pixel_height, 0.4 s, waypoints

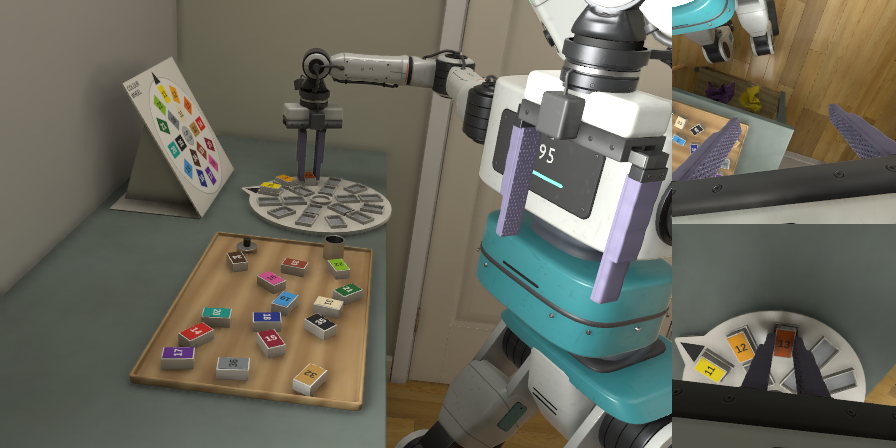R -21 519 1411, 0 100 0, 96 0 28, 26. L 237 266 554, 0 100 0, 41 0 -91, 128. Base. Camera 551, 3 41 91, 100 -8 0

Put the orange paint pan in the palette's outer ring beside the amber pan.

R308172036500500500511 L552252285 B500500500
